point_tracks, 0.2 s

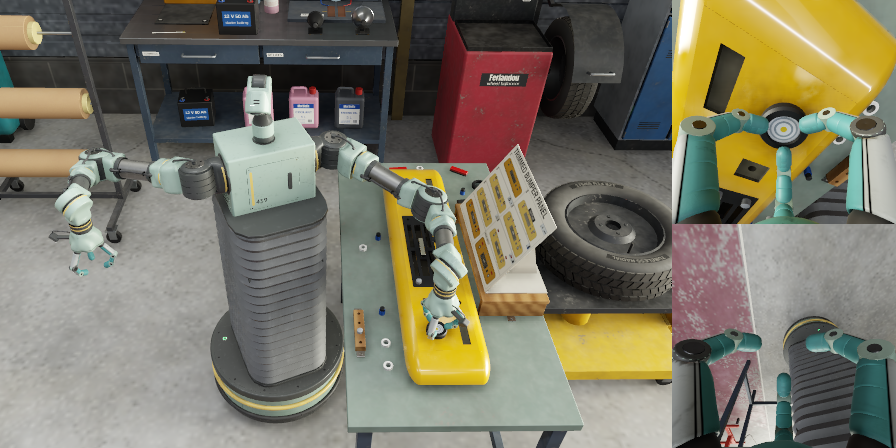R -723 126 1764, -2 76 65, 49 -56 67, 54, tips 0 -35 136, 30 17 136, -30 17 136. L 286 296 1667, -2 77 64, -48 55 -68, 38, tips 0 27 132, 23 -14 131, -24 -14 131. Base. Camera 1382, 2 -76 -65
0: (83.9, 235.0, 1.686)
1: (84.6, 272.4, 1.739)
2: (103.4, 257.5, 1.789)
3: (0.000, -0.035, 0.136)
4: (0.030, 0.017, 0.136)
5: (-0.030, 0.017, 0.136)
10: (441.6, 298.5, 1.590)
11: (432.1, 334.4, 1.647)
12: (439.6, 320.7, 1.686)
13: (0.000, 0.027, 0.132)
14: (0.023, -0.014, 0.131)
15: (-0.024, -0.014, 0.131)
base: (0.000, 0.000, 0.000)

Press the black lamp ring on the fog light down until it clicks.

0: (84.0, 235.2, 1.685)
1: (84.6, 272.7, 1.739)
2: (103.6, 257.6, 1.788)
3: (0.000, -0.036, 0.136)
5: (-0.031, 0.017, 0.136)
10: (440.7, 303.5, 1.603)
11: (431.0, 338.7, 1.662)
12: (438.6, 324.7, 1.701)
14: (0.024, -0.014, 0.133)
15: (-0.024, -0.013, 0.133)
